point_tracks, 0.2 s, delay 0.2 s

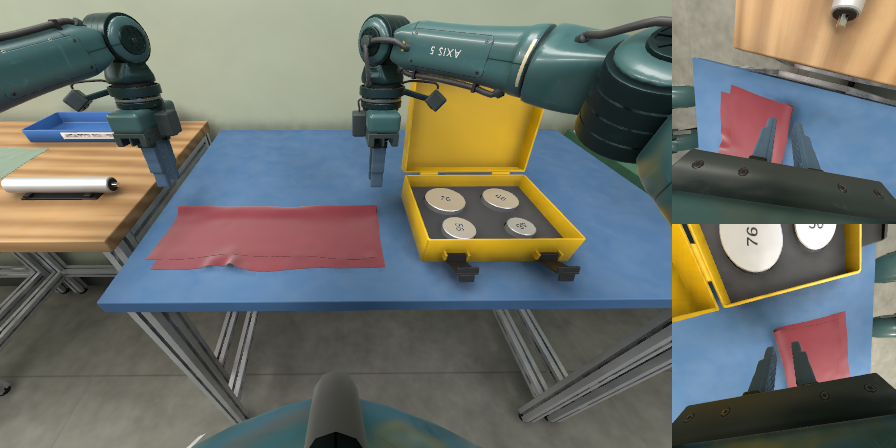R 73 -87 511, 1 83 55, 0 55 -83, 22. L -308 -87 508, 0 83 56, 0 -56 83, 22. Base. Head 0 42. Camera 1184, 0 -74 -67
0: (379.6, 106.2, 0.445)
1: (373.2, 171.1, 0.529)
2: (375.8, 180.4, 0.494)
10: (141.0, 105.7, 0.441)
11: (172.4, 170.8, 0.525)
12: (160.7, 180.4, 0.490)
base: (0.000, 0.000, 0.000)
head: (0.000, 0.732)

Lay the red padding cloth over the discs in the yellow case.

0: (374.7, 108.7, 0.436)
1: (368.6, 171.1, 0.531)
2: (374.4, 186.5, 0.478)
10: (146.4, 105.7, 0.442)
11: (180.4, 168.2, 0.536)
12: (161.0, 183.0, 0.483)
head: (0.000, 0.731)
